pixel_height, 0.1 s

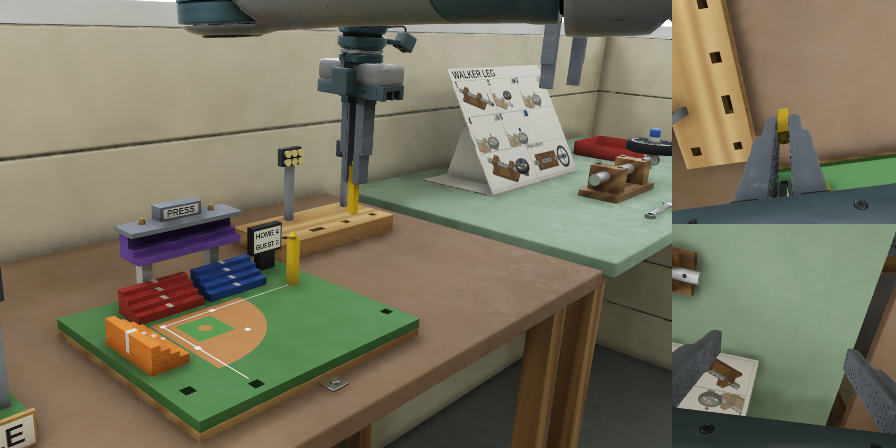R 439 101 1322, 0 100 0, -63 0 -78, 128. L 37 226 992, 0 100 1, 71 1 -70, 11. Base. Camera 367, 1 29 96, 100 -4 0

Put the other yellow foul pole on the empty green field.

R560080266500500500500 L343185139499500499489 B500500500
